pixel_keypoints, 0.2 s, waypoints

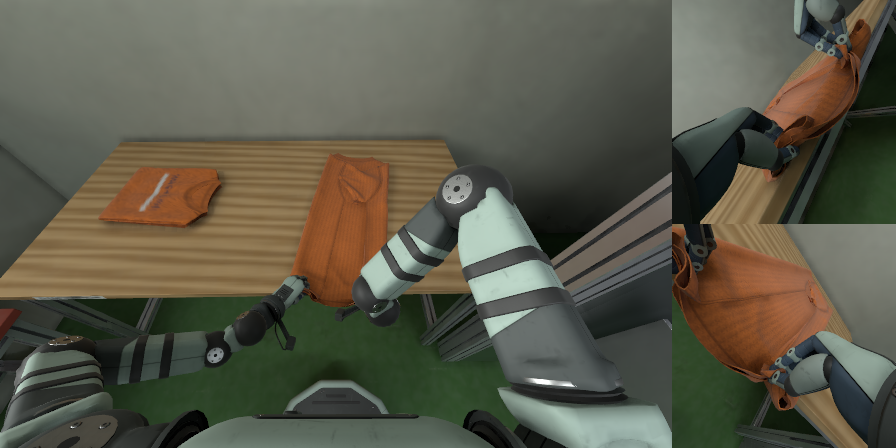R 79 192 689, 1 59 80, -1 -80 59, 0, tips 12 30 104, 18 39 105, 3 41 106, -11 39 102. L -90 192 710, 24 27 93, -45 88 -14, 1, tips 14 -33 103, 16 -47 105, 4 -47 104, -11 -45 103. Base. Head 0 52. Camera 689, 0 -62 -79

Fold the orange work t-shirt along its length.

R531574501t506538477i496477486m501486492r500501500 L450595502467599503469593501t503471484i500517492m500507497r500501500 B500500500 E501500
